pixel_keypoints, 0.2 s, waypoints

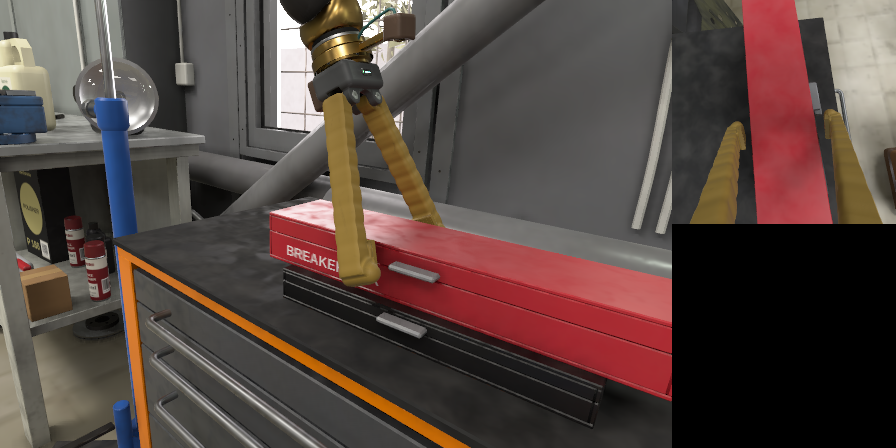R 74 33 489, 29 96 2, -62 20 -76, 140. Camera 1106, 4 -96 -29

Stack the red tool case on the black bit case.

R526346494589478495515523496
